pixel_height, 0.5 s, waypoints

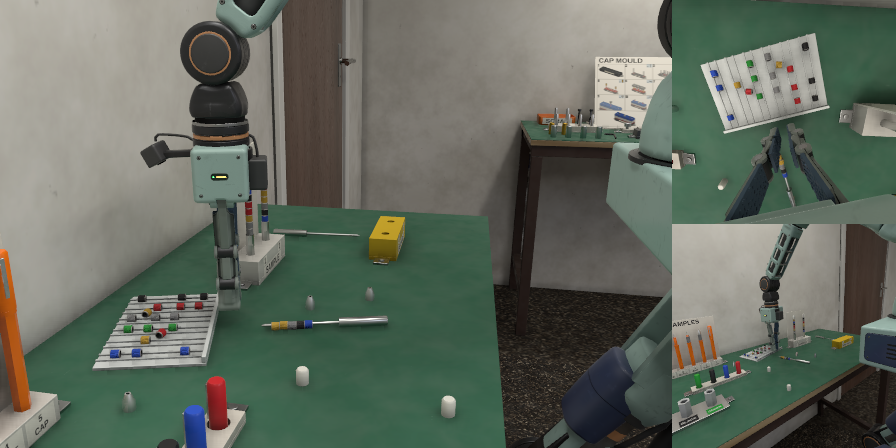R -131 296 701, 0 100 0, -10 0 99, 14. Base. Camera 340, 0 29 96, 100 0 0

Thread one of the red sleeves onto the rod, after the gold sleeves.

R173286037500499500500 B500500500
